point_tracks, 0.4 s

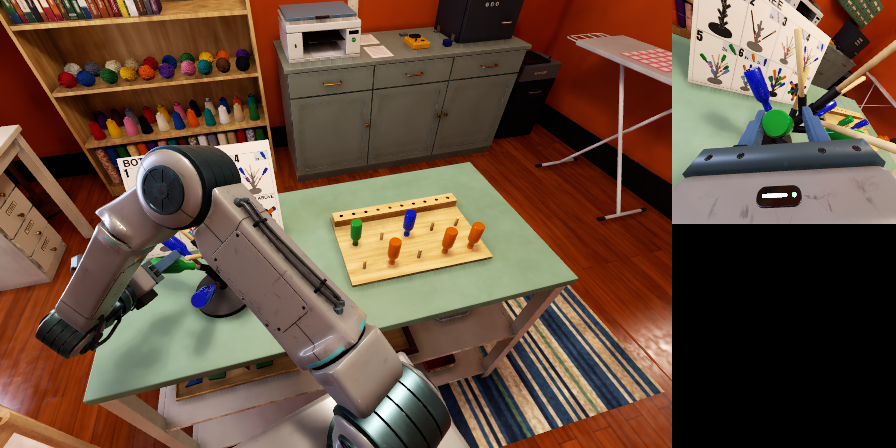R -380 84 735, 22 -39 89, 80 -45 -39, 52. Base. Head -28 46. Camera 788, 0 -70 -71
0: (121.8, 292.0, 0.627)
1: (155.1, 267.2, 0.749)
2: (174.5, 254.2, 0.721)
base: (0.000, 0.000, 0.000)
head: (-0.493, 0.802)

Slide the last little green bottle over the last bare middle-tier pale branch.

0: (97.6, 298.1, 0.583)
1: (137.1, 270.8, 0.705)
2: (157.0, 257.0, 0.677)
